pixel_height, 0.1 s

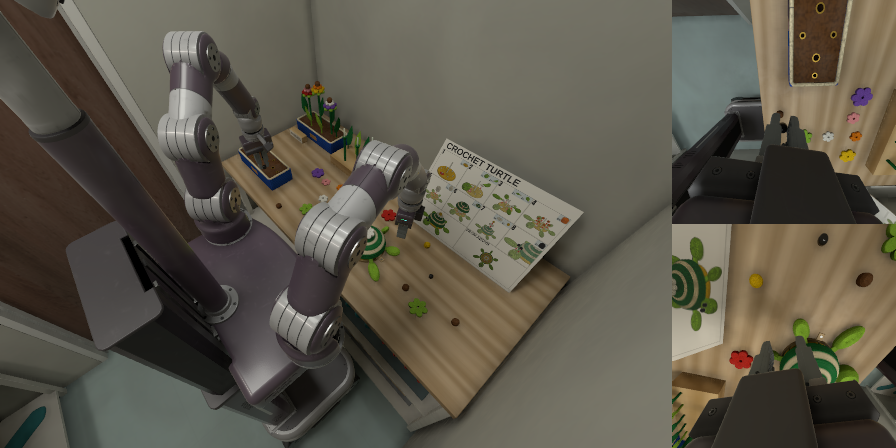R 180 779 571, 0 100 0, -36 0 -93, 33. L -291 700 821, -2 100 6, 88 -1 47, 13. Base. Camera 876, -4 79 61, 100 4 0

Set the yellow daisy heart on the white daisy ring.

R415231082500514499500 L262162176500500500487 B500500500
